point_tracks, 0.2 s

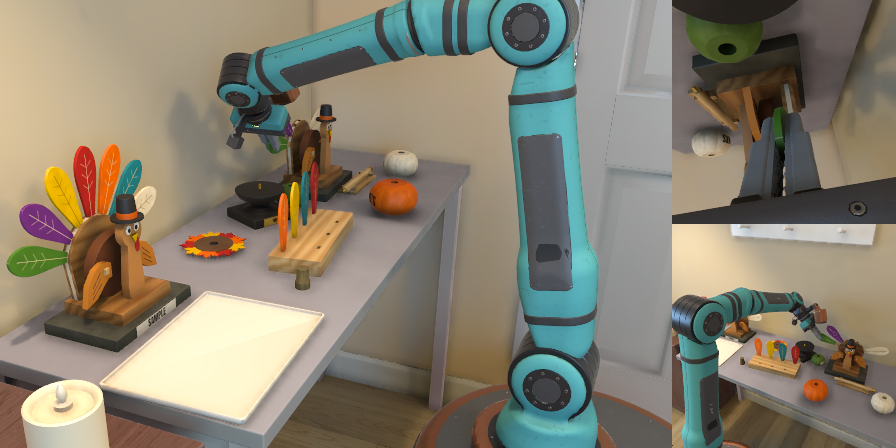R -137 -173 1538, 19 44 88, -95 -13 27, 4. Base. Camera 556, 2 -93 -37
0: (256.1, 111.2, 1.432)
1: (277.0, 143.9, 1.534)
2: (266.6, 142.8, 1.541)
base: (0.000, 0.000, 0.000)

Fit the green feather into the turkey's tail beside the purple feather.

0: (256.7, 111.5, 1.436)
1: (276.6, 144.4, 1.538)
2: (267.9, 143.5, 1.543)
